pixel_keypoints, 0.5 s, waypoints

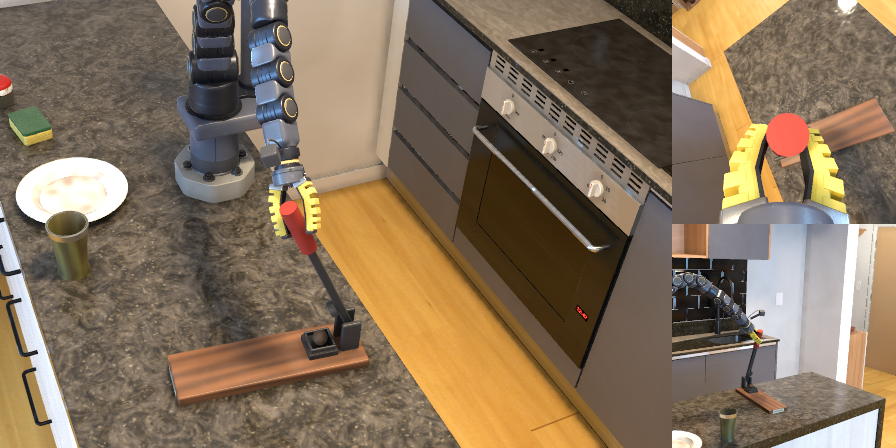R -58 2 1379, 18 98 -2, -94 18 28, 27. Camera 1202, 7 -76 -65

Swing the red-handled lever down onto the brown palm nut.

R409423505429537499409542508
